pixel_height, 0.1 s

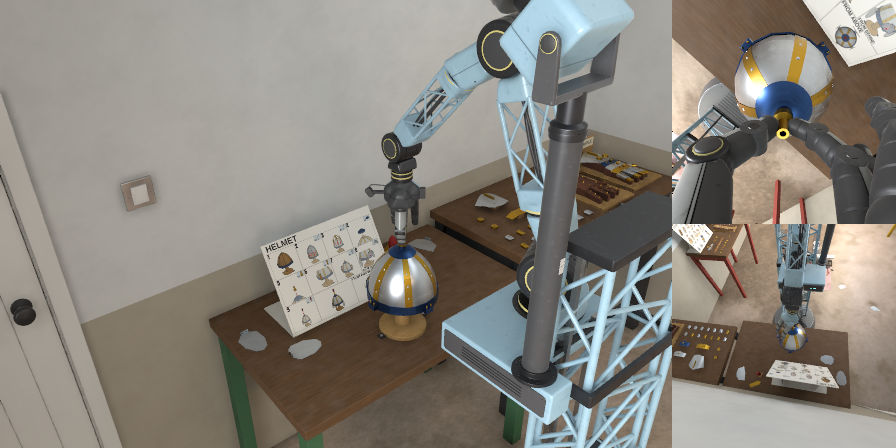R 141 867 1470, 0 100 0, 18 0 98, 7, tips 0 -17 176, 30 94 176, 0 13 178, -30 94 176. Base. Camera 1200, -3 49 87, 100 6 0

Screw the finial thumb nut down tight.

R401234333500545500493t500509496i500500500m500487494r500500500
